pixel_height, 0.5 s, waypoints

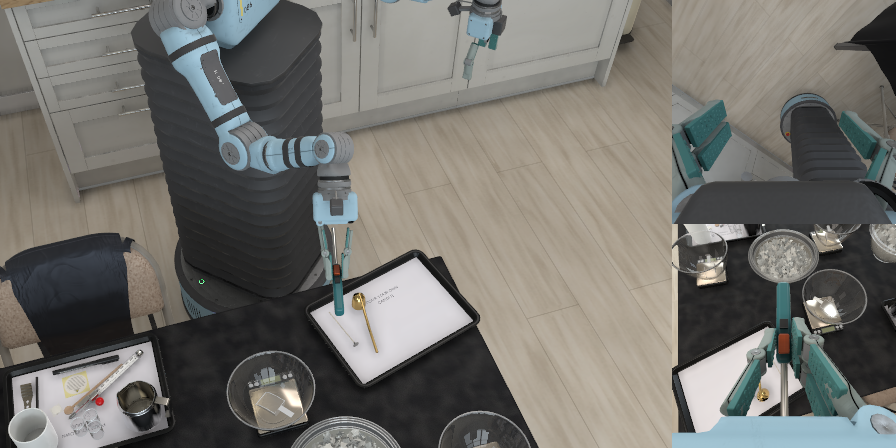R -1 1244 948, 3 73 -69, -100 -1 -5, 17. L 329 1203 1525, 0 100 0, -46 0 -89, 120. Camera 1490, 0 76 65, 100 0 0

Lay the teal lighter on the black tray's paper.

R407235280499507500494 L476061287500500500500
